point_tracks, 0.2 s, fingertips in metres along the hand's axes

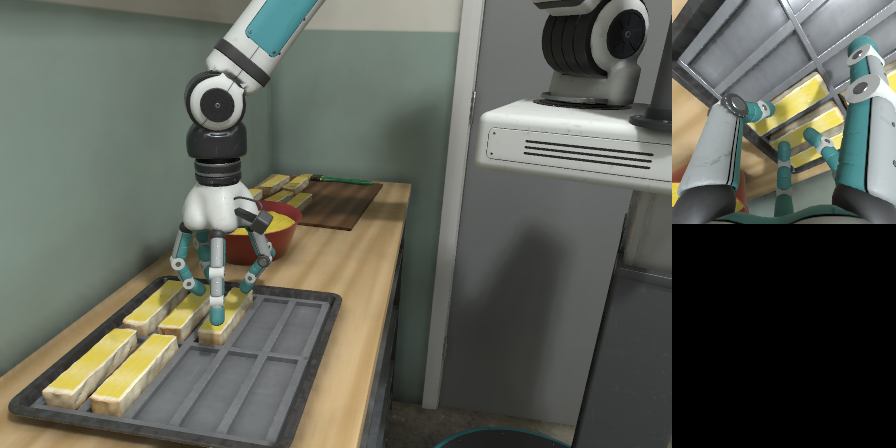R -159 82 697, -3 94 34, -98 -9 17, 49, tips 0 -31 146, 99 -32 140, 20 28 146, -19 27 146, -103 -34 138. Base. Camera 1205, 2 -94 -34
0: (219.1, 200.6, 0.656)
1: (246.6, 283.3, 0.692)
2: (201.0, 278.0, 0.703)
3 thumb: (0.000, -0.031, 0.146)
4 index: (0.099, -0.032, 0.140)
5 middle: (0.020, 0.028, 0.146)
6 ring: (-0.019, 0.027, 0.146)
7 little: (-0.103, -0.034, 0.138)
base: (0.000, 0.000, 0.000)

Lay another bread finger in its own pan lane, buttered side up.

0: (224.6, 173.7, 0.669)
1: (251.9, 256.3, 0.704)
2: (206.4, 251.6, 0.716)
3 thumb: (0.000, -0.033, 0.146)
4 index: (0.111, -0.036, 0.131)
5 middle: (0.019, 0.027, 0.146)
6 ring: (-0.019, 0.027, 0.147)
7 little: (-0.110, -0.036, 0.133)
